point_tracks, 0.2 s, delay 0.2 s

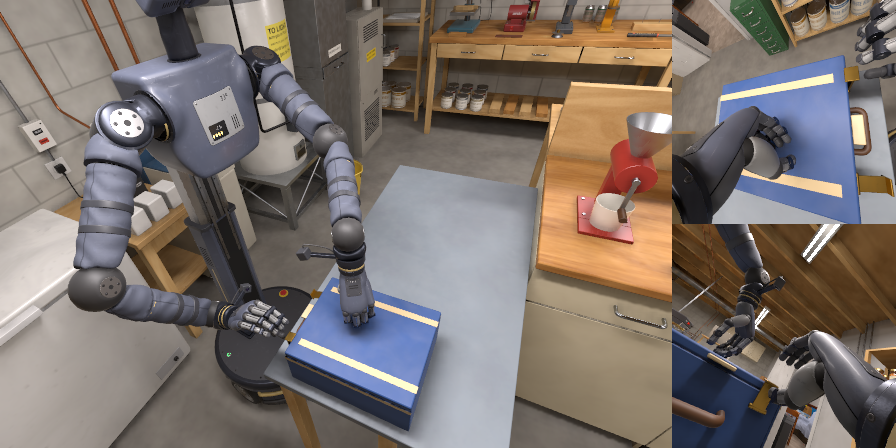R -131 249 826, 88 44 -20, 17 -67 -72, 46, tips 15 15 124, 21 76 126, 4 76 125, -13 76 122, -28 79 109. L 34 213 857, 5 51 86, -12 -85 51, 19, tips 15 -29 124, 21 -62 125, 4 -64 125, -13 -65 122, -28 -67 109. Base. Camera 854, -9 -76 -64
0: (238.8, 302.9, 0.850)
1: (279.4, 333.2, 0.850)
2: (280.9, 320.7, 0.803)
3: (0.015, 0.015, 0.124)
4: (0.021, 0.076, 0.126)
5: (0.004, 0.076, 0.125)
6: (-0.013, 0.076, 0.122)
7: (-0.028, 0.079, 0.109)
10: (347.5, 292.7, 0.754)
11: (347.5, 301.1, 0.867)
12: (349.7, 316.6, 0.847)
13: (0.015, -0.029, 0.124)
14: (0.021, -0.062, 0.125)
15: (0.004, -0.064, 0.125)
16: (-0.013, -0.065, 0.122)
17: (-0.028, -0.067, 0.109)
base: (0.000, 0.000, 0.000)

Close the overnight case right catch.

0: (238.5, 305.2, 0.854)
1: (279.3, 333.8, 0.848)
2: (280.0, 323.6, 0.809)
3: (0.015, 0.022, 0.124)
4: (0.021, 0.070, 0.126)
5: (0.004, 0.071, 0.125)
6: (-0.013, 0.071, 0.122)
7: (-0.028, 0.072, 0.109)
10: (347.9, 297.9, 0.767)
11: (347.0, 300.3, 0.886)
12: (350.3, 323.9, 0.857)
14: (0.022, -0.095, 0.127)
15: (0.005, -0.073, 0.128)
17: (-0.027, -0.068, 0.109)
base: (0.000, 0.000, 0.001)
